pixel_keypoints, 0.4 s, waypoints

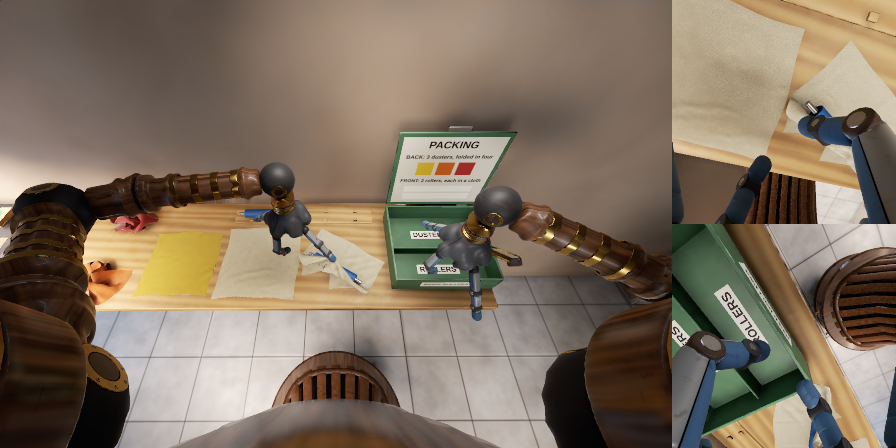R 315 122 740, 0 56 83, -97 21 -14, 49, tips 0 -34 179, 146 0 157, 0 34 179, -143 0 160. L -137 54 837, 0 55 83, 50 -72 48, 49, tips 0 35 179, 146 0 157, 0 -34 179, -146 0 157. Base. Head 0 56. Camera 873, 0 -56 -83

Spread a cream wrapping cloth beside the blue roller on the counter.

R625532500618559499598566501t500500500i500500500m500500500r496500496 L481516529488533522479554529t500498500i500500500m500501500r500500500 B500500500
